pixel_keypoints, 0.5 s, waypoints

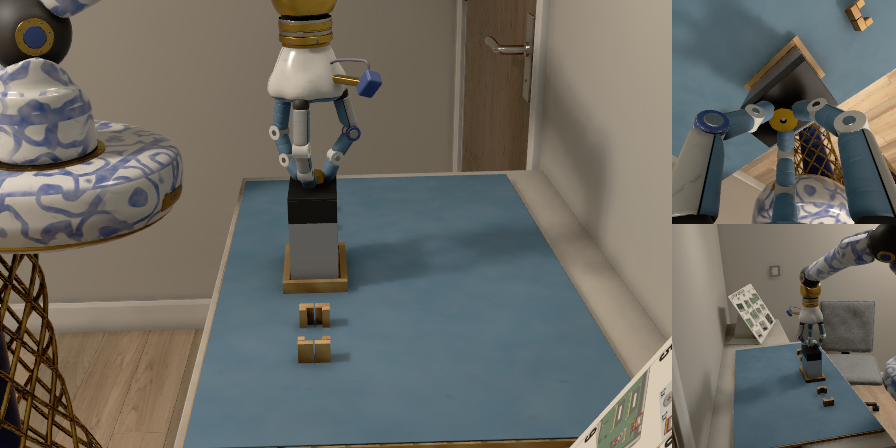R -29 -62 1024, 3 93 37, -94 15 -30, 21, tips 0 -19 146, 16 8 146, -15 11 146. Camera 471, -2 -93 -38

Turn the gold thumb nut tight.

R470267498485419491463419506t500520490i475490485m520482486
